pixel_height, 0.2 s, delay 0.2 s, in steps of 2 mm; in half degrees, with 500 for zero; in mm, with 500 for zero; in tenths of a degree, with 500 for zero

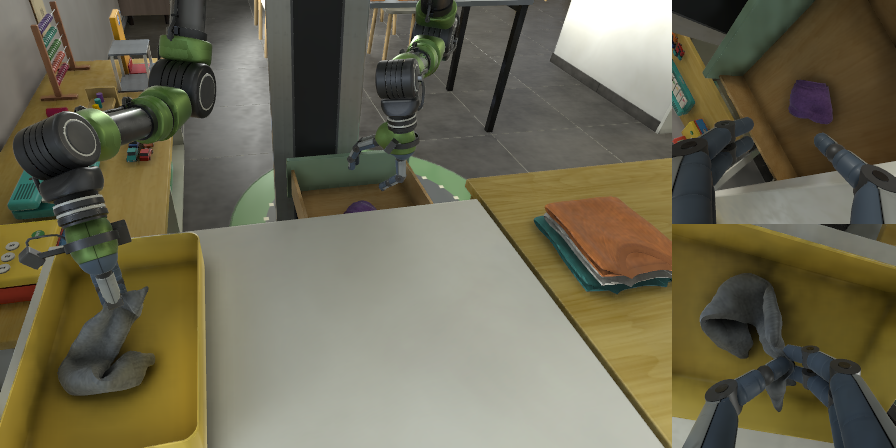R -306 550 467, 0 100 0, -52 0 86, 0, tips 0 -3 140, 12 8 144, -12 7 144. L 102 597 898, -41 89 20, 80 45 -39, 66, tips 0 42 145, 12 -41 147, -12 -41 147. Base. Camera 1416, 3 64 77, 100 -4 0

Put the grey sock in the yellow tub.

R123305412500501500536t500475506i500518502m500519503 L369172410500500500501t500500500i500500500m500500500 B500500500
